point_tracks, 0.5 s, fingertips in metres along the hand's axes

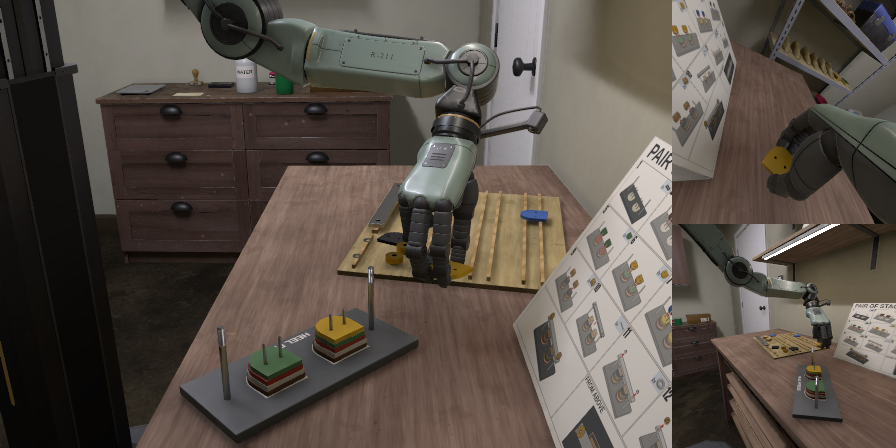R 146 53 866, 6 95 31, -57 29 -77, 45, tips 20 23 149, 31 87 150, 8 87 150, -13 52 68. Base. Camera 452, -2 -94 -35
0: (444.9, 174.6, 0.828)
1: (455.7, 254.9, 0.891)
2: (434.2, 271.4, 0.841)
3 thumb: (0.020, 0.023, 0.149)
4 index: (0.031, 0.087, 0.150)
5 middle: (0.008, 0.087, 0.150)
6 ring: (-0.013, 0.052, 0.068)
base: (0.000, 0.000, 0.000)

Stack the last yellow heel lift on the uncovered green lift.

0: (412.4, 192.6, 0.767)
1: (430.3, 281.7, 0.817)
2: (398.7, 292.7, 0.791)
3 thumb: (0.021, 0.034, 0.148)
4 index: (0.031, 0.081, 0.149)
5 middle: (0.007, 0.082, 0.149)
